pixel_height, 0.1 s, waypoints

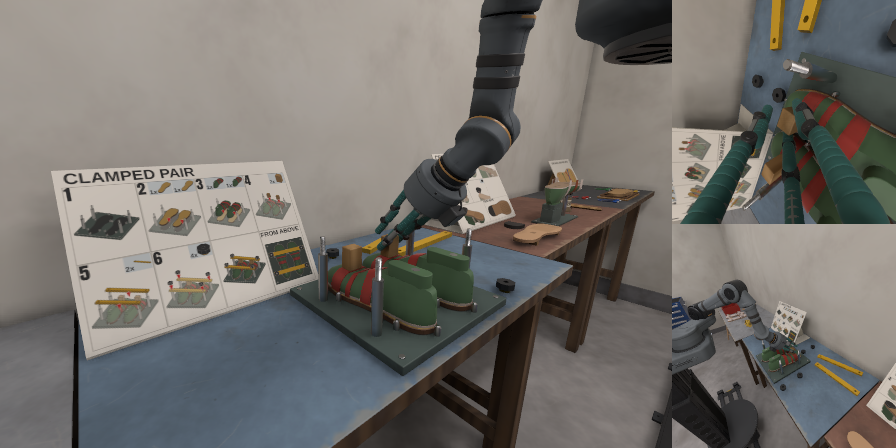R 113 209 667, -42 74 53, 91 34 25, 36. Base. Camera 311, 0 26 97, 100 0 0

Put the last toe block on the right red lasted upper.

R386237101500500500525
